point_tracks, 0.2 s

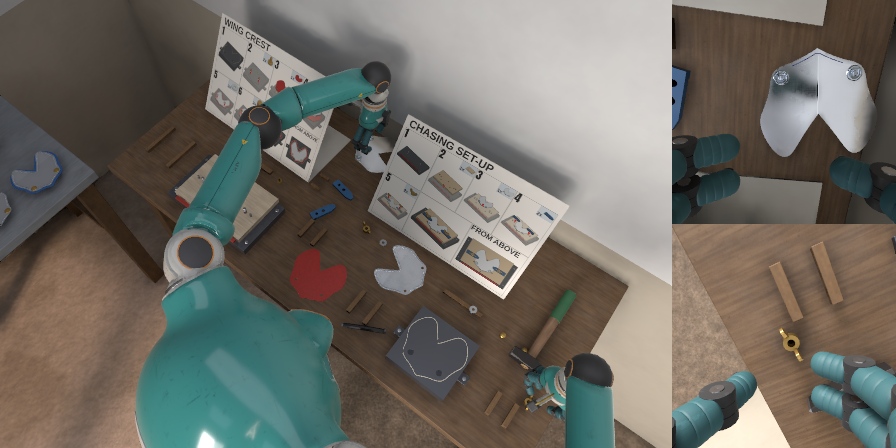R 436 366 1107, 2 47 88, -51 -76 41, 34, tips 0 -26 145, 12 25 146, -12 25 146. L 98 -228 1424, 3 47 88, 58 -73 37, 51, tips 0 35 134, 12 -33 136, -12 -33 136. Base. Camera 1266, -2 -47 -88
0: (563.5, 386.4, 1.001)
1: (551.5, 409.0, 1.096)
2: (534.3, 386.1, 1.118)
3: (0.000, -0.026, 0.145)
4: (0.012, 0.025, 0.146)
5: (-0.012, 0.025, 0.146)
10: (372.9, 109.2, 1.318)
11: (378.6, 129.8, 1.437)
12: (363.9, 147.5, 1.411)
13: (0.000, 0.035, 0.134)
14: (0.012, -0.033, 0.136)
15: (-0.012, -0.033, 0.136)
base: (0.000, 0.000, 0.000)

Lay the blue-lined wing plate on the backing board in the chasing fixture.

0: (563.4, 386.4, 1.000)
1: (551.4, 409.0, 1.096)
2: (534.2, 386.0, 1.118)
3: (0.000, -0.026, 0.146)
4: (0.012, 0.025, 0.147)
5: (-0.012, 0.025, 0.147)
10: (372.7, 109.2, 1.318)
11: (378.9, 129.1, 1.438)
12: (363.3, 148.0, 1.410)
13: (0.000, 0.037, 0.134)
14: (0.012, -0.036, 0.136)
15: (-0.012, -0.036, 0.136)
